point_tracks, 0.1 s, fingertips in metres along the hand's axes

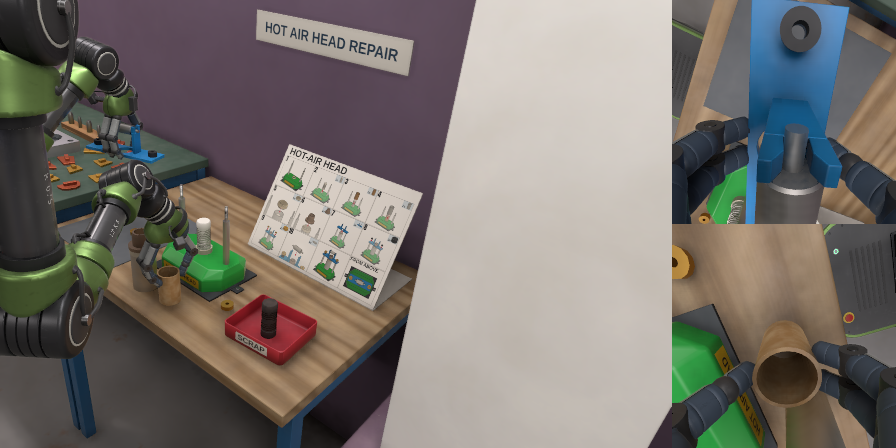R -357 107 1083, -11 88 46, -76 23 -61, 39, tips 0 -28 145, 12 28 147, -12 28 146. L -519 -186 1241, -11 88 46, 29 -42 86, 47, tips 0 33 145, 12 -31 146, -12 -31 146. Base. Camera 706, 10 -88 -46
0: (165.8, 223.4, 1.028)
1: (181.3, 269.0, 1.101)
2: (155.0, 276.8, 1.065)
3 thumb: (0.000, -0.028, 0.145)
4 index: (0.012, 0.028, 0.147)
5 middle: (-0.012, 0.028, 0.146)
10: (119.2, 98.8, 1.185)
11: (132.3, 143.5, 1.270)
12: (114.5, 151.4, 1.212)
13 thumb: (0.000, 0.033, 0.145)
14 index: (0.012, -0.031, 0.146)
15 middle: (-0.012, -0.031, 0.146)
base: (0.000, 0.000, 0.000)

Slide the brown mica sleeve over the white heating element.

0: (164.8, 206.1, 1.010)
1: (177.4, 254.4, 1.079)
2: (157.3, 260.0, 1.052)
3 thumb: (0.000, -0.021, 0.143)
4 index: (0.012, 0.021, 0.145)
5 middle: (-0.012, 0.022, 0.145)
10: (118.9, 97.9, 1.184)
11: (130.1, 143.5, 1.262)
12: (116.3, 149.7, 1.217)
13 thumb: (0.000, 0.005, 0.137)
14 index: (0.012, -0.008, 0.140)
15 middle: (-0.012, -0.008, 0.138)
